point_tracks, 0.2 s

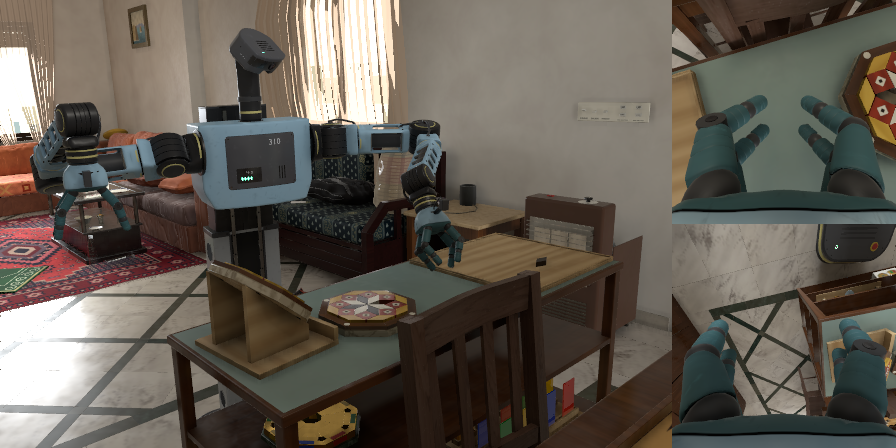R -506 7 1235, 4 97 24, 88 -14 44, 112, tips 19 -66 131, 19 66 131, -19 66 131, -19 -66 131. L 258 88 1421, 23 90 -37, -94 11 -33, 34, tips 19 25 131, 19 -25 131, -19 -25 131, -19 25 131. Base. Camera 1342, -4 -97 -24
0: (83.2, 168.8, 1.207)
1: (56.4, 230.9, 1.206)
2: (124.2, 221.7, 1.264)
3: (0.019, -0.066, 0.131)
4: (0.019, 0.066, 0.131)
5: (-0.019, 0.066, 0.131)
6: (-0.019, -0.066, 0.131)
10: (428.5, 214.9, 1.465)
11: (433.3, 261.4, 1.412)
12: (453.0, 258.5, 1.430)
13: (0.019, 0.025, 0.131)
14: (0.019, -0.025, 0.131)
15: (-0.019, -0.025, 0.131)
16: (-0.019, 0.025, 0.131)
base: (0.000, 0.000, 0.000)

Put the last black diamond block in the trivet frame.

0: (83.2, 168.8, 1.207)
1: (56.3, 230.9, 1.206)
2: (124.1, 221.8, 1.264)
10: (440.0, 212.8, 1.485)
11: (451.5, 258.2, 1.433)
12: (467.8, 254.3, 1.461)
16: (-0.019, 0.026, 0.131)
